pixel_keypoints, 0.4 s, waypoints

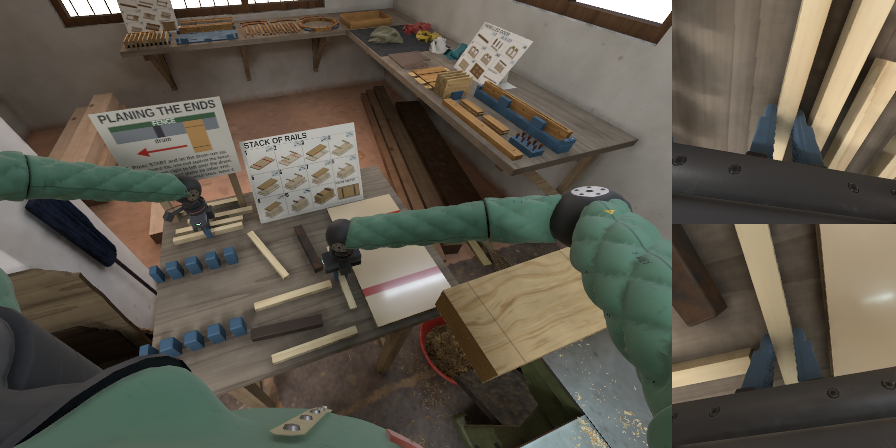R 15 166 890, 0 65 76, 95 -24 21, 21. L -460 30 1004, 0 65 76, -32 -72 62, 17. Base. Head 16 49. Camera 1579, 0 -65 -76

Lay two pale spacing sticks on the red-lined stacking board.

R504530456501565462507562458 L356472436369505437369511447 E499499
